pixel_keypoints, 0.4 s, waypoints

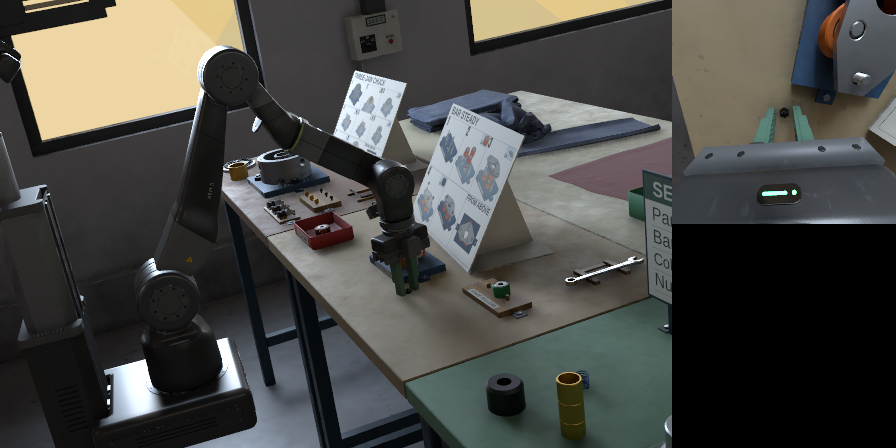R 144 127 1651, 17 93 33, 81 -32 49, 24. Base. Camera 697, -17 -93 -33

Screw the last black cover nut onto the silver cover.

R561510500566595504573589496 B500500500
